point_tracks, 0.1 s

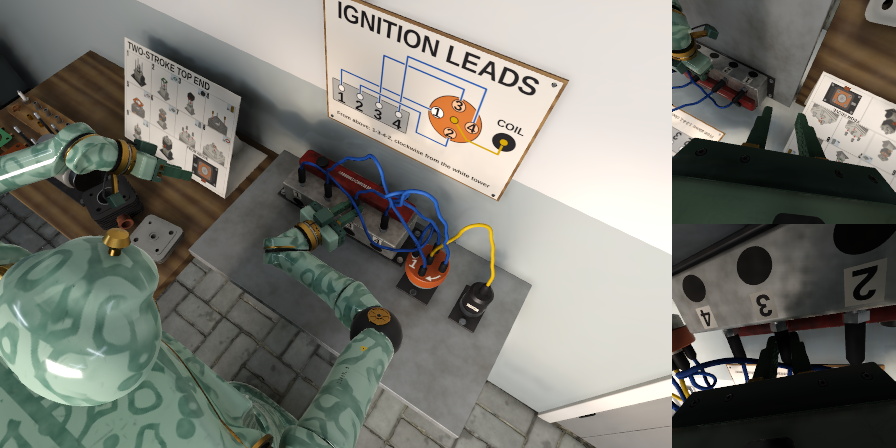R 43 -40 993, 77 -48 42, -63 -66 41, 17. L -346 -114 931, 56 11 82, -76 -33 56, 33. Base. Camera 948, -1 -51 -86
0: (313.0, 230.5, 0.943)
1: (358.3, 211.1, 0.985)
2: (348.1, 201.0, 1.001)
10: (127.4, 159.0, 0.832)
11: (173.1, 168.7, 0.945)
12: (186.3, 174.8, 0.916)
base: (0.000, 0.000, 0.000)

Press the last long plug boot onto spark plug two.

0: (313.0, 232.3, 0.948)
1: (355.4, 211.0, 0.996)
2: (350.0, 205.6, 1.004)
10: (127.7, 158.7, 0.833)
11: (173.4, 168.4, 0.946)
12: (186.5, 174.5, 0.916)
